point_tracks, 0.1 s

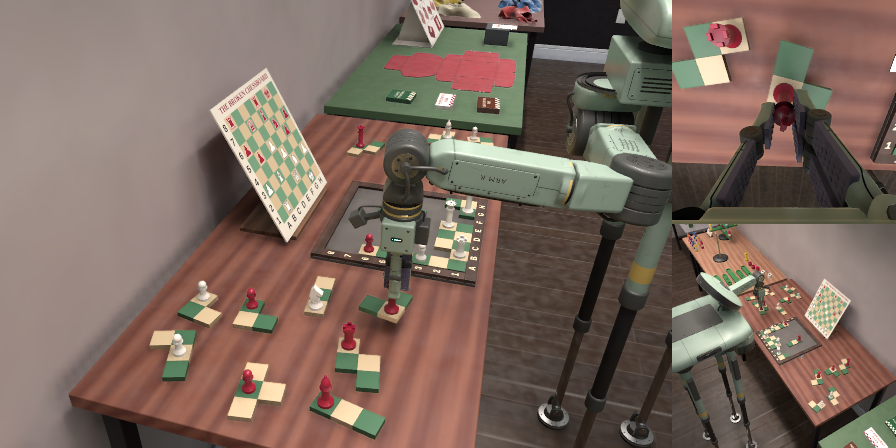R 104 106 1017, -1 85 53, 24 -51 83, 17. Base. Camera 731, 1 -85 -53
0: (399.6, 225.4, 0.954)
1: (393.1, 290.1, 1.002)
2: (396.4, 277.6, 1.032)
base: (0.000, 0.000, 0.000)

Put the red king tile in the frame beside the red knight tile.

0: (400.0, 219.6, 0.948)
1: (394.3, 282.0, 1.002)
2: (396.1, 275.2, 1.019)
